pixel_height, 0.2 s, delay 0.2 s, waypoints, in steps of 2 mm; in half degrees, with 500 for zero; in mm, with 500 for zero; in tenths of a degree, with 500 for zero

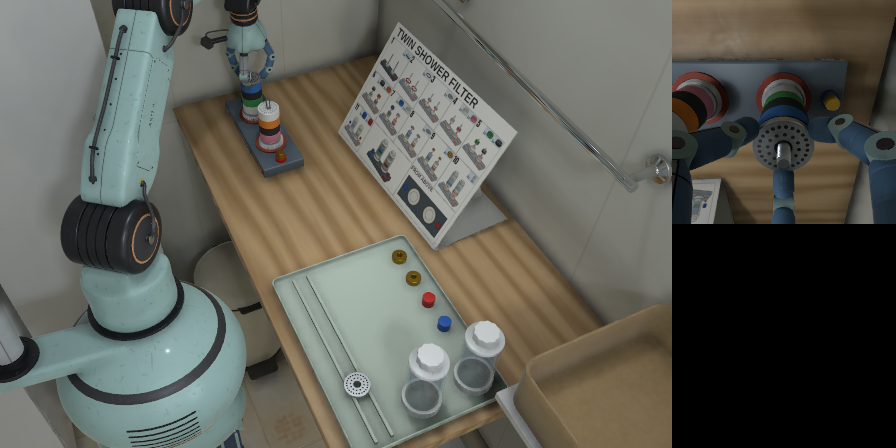R -192 959 1306, 0 100 0, 9 0 100, 42, tips 0 -30 146, 25 15 146, -25 14 146. Base. Camera 1950, 1 75 66, 100 -1 0

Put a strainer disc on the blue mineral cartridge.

R249075496500500500515t500491500i509505500m492505500 B501500500
